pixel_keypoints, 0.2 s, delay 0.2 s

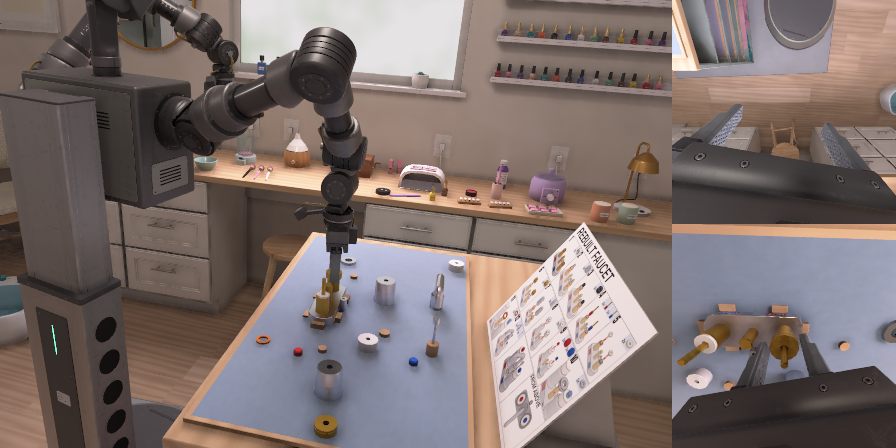R -4 110 1217, -6 93 36, -3 -36 93, 43. L -345 -310 1622, -6 93 36, -90 -21 39, 110. Base. Camera 619, 6 -93 -36

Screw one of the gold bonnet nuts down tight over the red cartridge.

R501497500507577507488561494 L387289500 B500500500
